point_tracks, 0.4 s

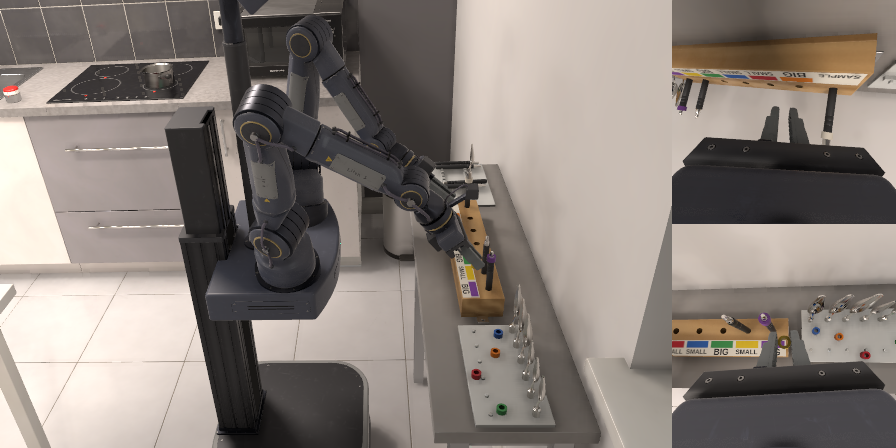R 290 74 1320, 65 64 42, 3 53 -85, 18. L 287 -68 1620, 79 62 -5, 37 -41 83, 13. Base. Camera 916, -5 -85 -52
0: (441.5, 221.6, 1.269)
1: (473.1, 253.4, 1.336)
2: (477.1, 263.9, 1.303)
10: (410.8, 167.2, 1.626)
11: (449.7, 193.7, 1.634)
12: (446.7, 198.7, 1.606)
base: (0.000, 0.000, 0.000)

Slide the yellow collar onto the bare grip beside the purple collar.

0: (454.6, 192.9, 1.316)
1: (481.8, 223.0, 1.390)
2: (487.9, 231.1, 1.362)
10: (423.7, 146.2, 1.691)
11: (451.7, 178.7, 1.725)
12: (450.3, 183.2, 1.696)
